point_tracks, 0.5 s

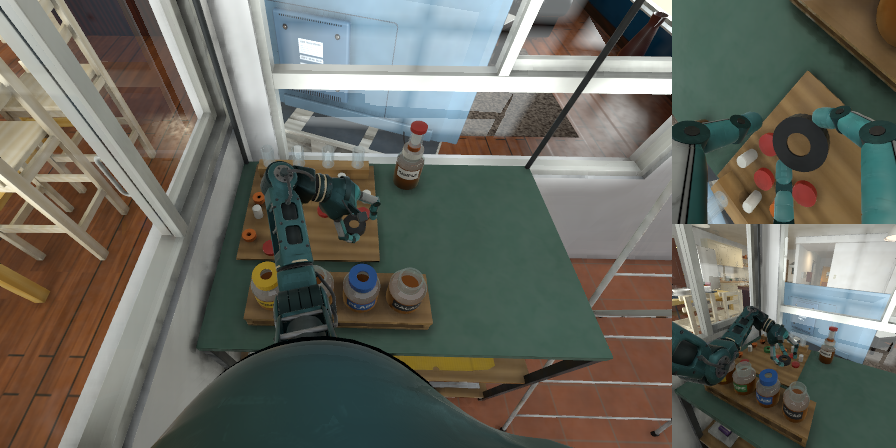R 59 -7 792, 47 44 76, -87 38 32, 60, tips 0 -33 151, 35 20 152, -35 20 152. Base. Head -8 55. Camera 761, 0 -57 -82
0: (335.9, 195.1, 0.701)
1: (373.6, 213.7, 0.779)
2: (344.7, 226.1, 0.805)
3: (0.000, -0.033, 0.151)
4: (0.035, 0.020, 0.152)
5: (-0.035, 0.020, 0.152)
base: (0.000, 0.000, 0.000)
head: (-0.140, 0.961)

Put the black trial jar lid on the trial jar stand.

0: (357.0, 205.9, 0.590)
1: (395.6, 227.5, 0.670)
2: (367.6, 238.9, 0.691)
3: (0.000, -0.034, 0.150)
4: (0.024, 0.014, 0.149)
5: (-0.025, 0.014, 0.149)
head: (-0.137, 0.961)
